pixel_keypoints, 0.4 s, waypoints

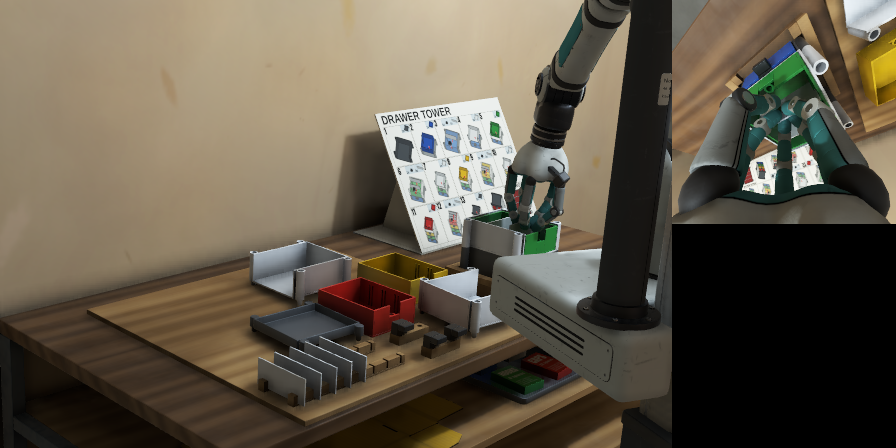R 347 -6 1909, -16 91 37, -70 -37 61, 15, tips 0 -20 146, 9 -4 146, 7 11 149, -7 11 149, -10 -4 147. Base. Camera 1447, 5 -96 -28

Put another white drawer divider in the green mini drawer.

R703409501692505504684498499t500499500i497505497m498495498r503494497l503505497 B500501500
